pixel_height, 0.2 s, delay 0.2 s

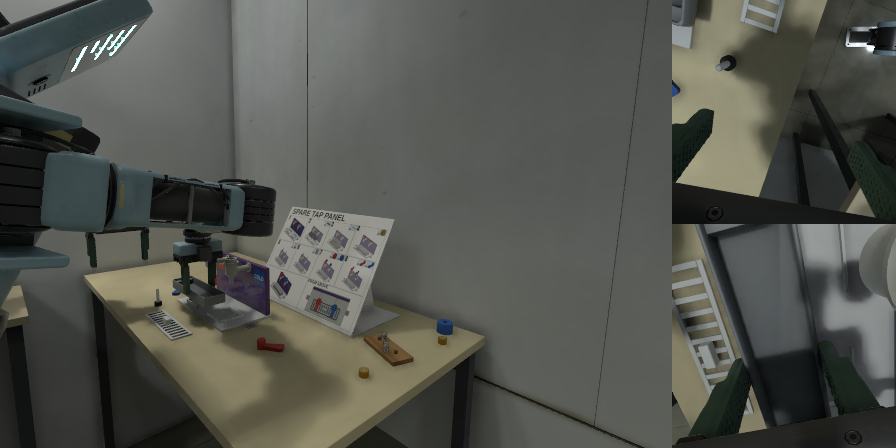R -353 298 899, -1 100 0, 71 1 71, 55. L -566 230 917, -1 100 0, -67 -1 -75, 110. Base. Camera 376, 0 14 99, 100 -1 0

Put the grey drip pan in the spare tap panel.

R204285077500500499495 L119258146
